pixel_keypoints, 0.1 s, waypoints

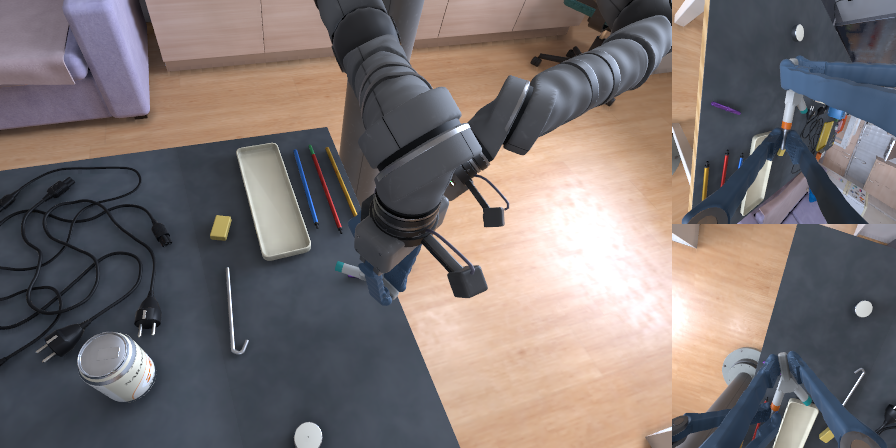R 69 83 529, 1 59 81, -73 56 -40, 13. L 38 8 578, -75 57 33, -55 -27 -79, 5. Camera 608, 8 -59 -80

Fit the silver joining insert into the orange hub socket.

R562515501556584496545597506 L596439491525512495531517488
